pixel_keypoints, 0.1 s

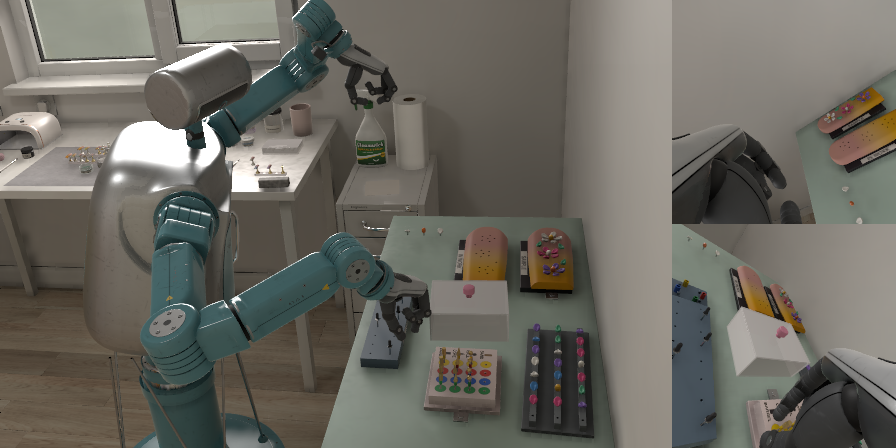R 124 181 1351, 14 87 47, 83 -37 42, 5, tips 15 32 124, 16 61 125, 6 43 74. L 78 -253 1685, 9 89 45, -99 12 -4, 7, tips 18 -31 106, 18 -63 108, 7 -43 74. Base. Camera 879, -9 -89 -45

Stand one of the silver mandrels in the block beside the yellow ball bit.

R548558519551647519560640518t500500500i500501500m500500500 L531240500t500500500i501500500m500500500 B500500500
